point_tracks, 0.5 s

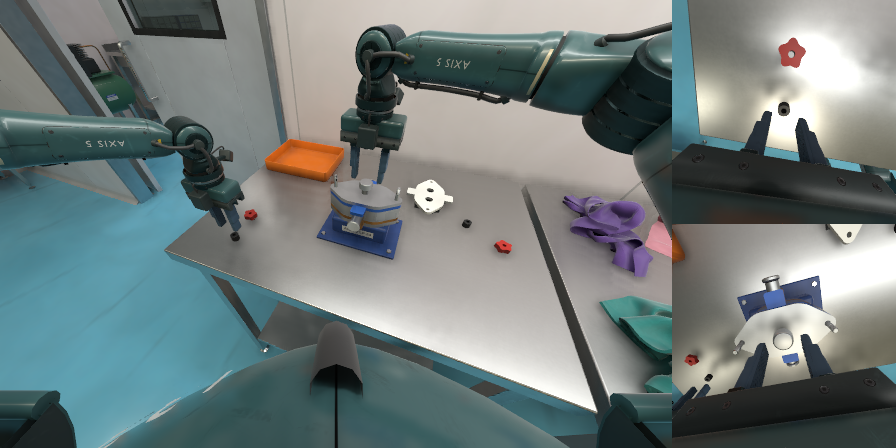R 68 -107 480, 0 71 70, 93 26 -26, 46. L -259 -2 539, 0 71 70, 94 25 -25, 34. Base. Head 0 45. Camera 436, 0 -71 -70
0: (373.3, 114.2, 0.395)
1: (352.0, 170.1, 0.488)
2: (381.6, 176.2, 0.471)
10: (207.8, 179.7, 0.454)
11: (236.7, 224.8, 0.532)
12: (218.5, 219.2, 0.546)
base: (0.000, 0.000, 0.000)
head: (0.001, 0.780)

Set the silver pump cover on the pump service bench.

0: (371.9, 131.0, 0.417)
1: (351.3, 181.6, 0.509)
2: (379.7, 187.9, 0.493)
10: (207.7, 179.7, 0.455)
11: (236.7, 224.8, 0.532)
12: (218.5, 219.2, 0.546)
